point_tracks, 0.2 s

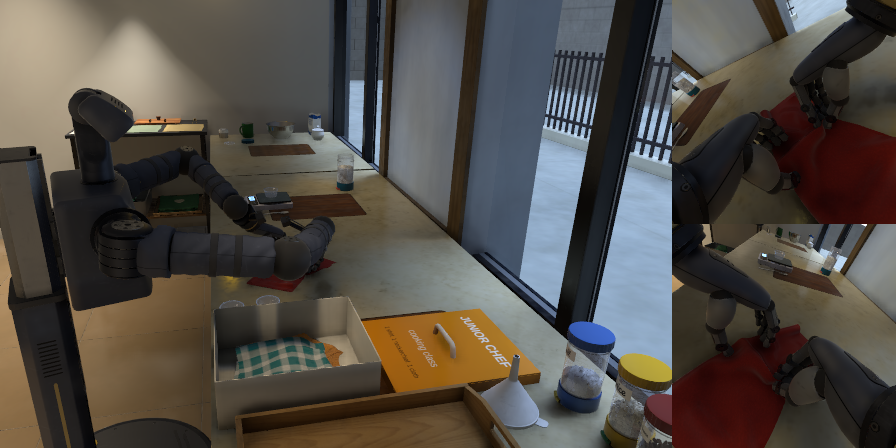R -110 133 1585, -35 85 40, 10 -39 91, 0, tips 16 35 125, 22 49 125, 4 47 126, -12 46 121, -28 49 109. L -183 113 1619, 12 96 26, -75 26 -60, 51, tips 15 -14 125, 21 -80 125, 4 -80 125, -13 -80 122, -28 -82 110. Base. Camera 707, 1 -94 -35
0: (312.2, 233.4, 1.537)
1: (298.8, 267.7, 1.576)
2: (299.8, 264.7, 1.594)
3: (0.016, 0.035, 0.125)
4: (0.022, 0.049, 0.125)
5: (0.004, 0.047, 0.126)
6: (-0.012, 0.046, 0.121)
7: (-0.028, 0.049, 0.109)
10: (270.9, 222.4, 1.587)
11: (267.2, 262.5, 1.597)
12: (285.9, 255.7, 1.640)
13: (0.015, -0.014, 0.125)
14: (0.021, -0.080, 0.125)
15: (0.004, -0.080, 0.125)
16: (-0.013, -0.080, 0.122)
17: (-0.028, -0.082, 0.110)
base: (0.000, 0.000, 0.000)

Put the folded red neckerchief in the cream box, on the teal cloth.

0: (312.2, 233.7, 1.537)
1: (298.7, 268.0, 1.576)
2: (299.8, 264.9, 1.594)
3: (0.016, 0.051, 0.119)
4: (0.020, 0.041, 0.121)
5: (0.004, 0.043, 0.123)
6: (-0.013, 0.047, 0.122)
7: (-0.028, 0.050, 0.109)
10: (271.0, 223.0, 1.588)
11: (267.3, 263.1, 1.598)
12: (285.9, 256.3, 1.641)
16: (-0.013, -0.081, 0.122)
17: (-0.028, -0.082, 0.109)
